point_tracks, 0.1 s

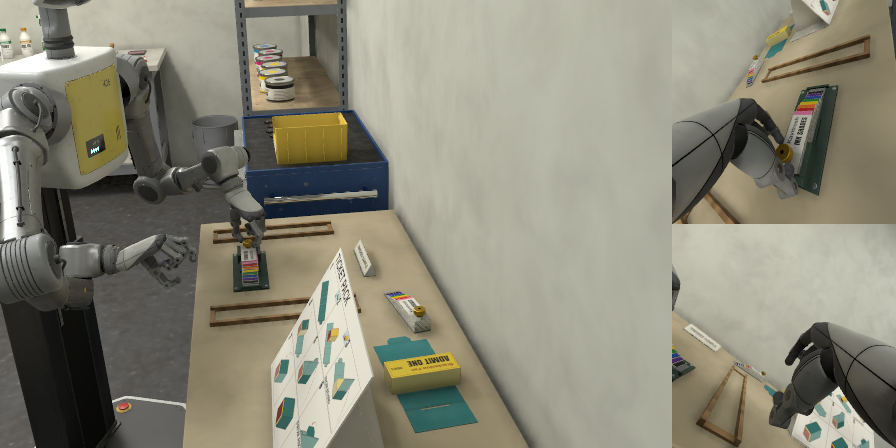R -333 104 1573, 79 55 26, 60 -77 -20, 28, tips 15 20 122, 17 81 124, 7 47 80, -11 44 71. L -238 53 1898, 1 92 39, -77 -24 59, 20, tips 16 -25 122, 17 -76 124, 7 -47 80, -11 -44 71. Base. Camera 856, -2 -92 -40
0: (139.5, 240.2, 1.542)
1: (179.9, 277.7, 1.578)
2: (191.9, 261.5, 1.568)
3: (0.015, 0.020, 0.122)
4: (0.017, 0.081, 0.124)
5: (0.007, 0.047, 0.080)
6: (-0.011, 0.044, 0.071)
10: (243.7, 201.1, 1.851)
11: (241.4, 240.8, 1.910)
12: (251.7, 244.6, 1.886)
13: (0.016, -0.025, 0.122)
14: (0.017, -0.076, 0.124)
15: (0.007, -0.047, 0.080)
16: (-0.011, -0.044, 0.071)
base: (0.000, 0.000, 0.000)

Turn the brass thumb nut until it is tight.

0: (140.1, 240.1, 1.542)
1: (180.5, 277.6, 1.578)
2: (192.5, 261.5, 1.568)
3: (0.014, 0.020, 0.122)
6: (-0.011, 0.044, 0.070)
10: (243.3, 201.5, 1.848)
11: (241.6, 241.1, 1.907)
12: (252.0, 244.8, 1.884)
13: (0.015, -0.026, 0.122)
14: (0.017, -0.077, 0.124)
